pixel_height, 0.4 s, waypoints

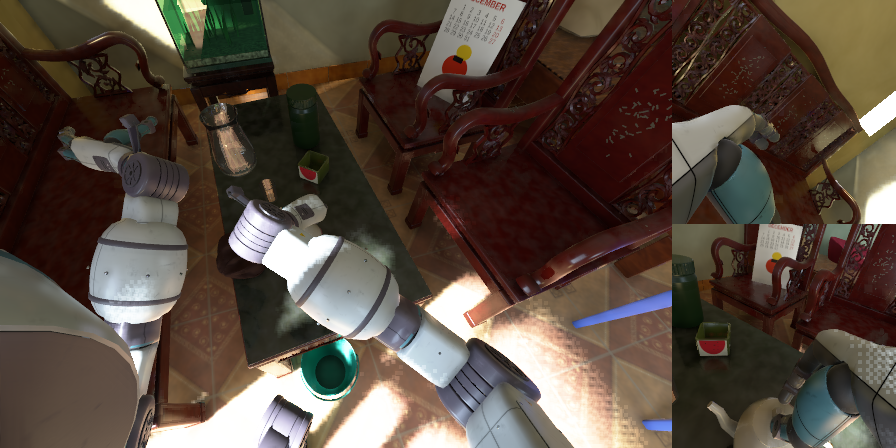R -91 601 392, -20 94 28, 81 0 59, 6, tips 21 39 153, 24 77 155, 9 55 79. L -511 414 529, -29 20 94, 96 0 30, 119, tips 21 25 145, 30 -141 146, 6 -142 148. Camera 763, 0 84 54, 100 0 0

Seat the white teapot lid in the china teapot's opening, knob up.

R306217231500500500524t500481500i498517500m500499510 L111127350t500500500m500500500
